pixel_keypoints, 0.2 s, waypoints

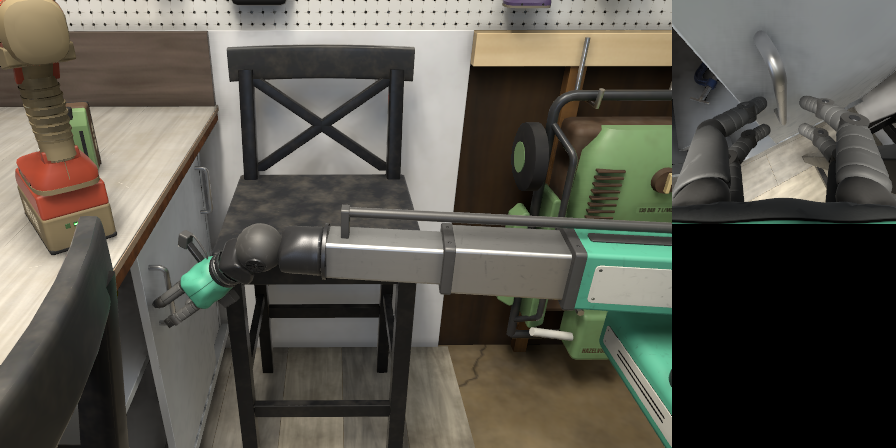R -286 140 975, -69 42 59, 42 -43 80, 35, tips 19 -26 147, 18 25 147, -18 26 147, -18 -25 147. Camera 1137, 0 -88 -48

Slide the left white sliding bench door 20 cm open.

R386584488331640476363600502t500484500i500514500m500514500r500485500
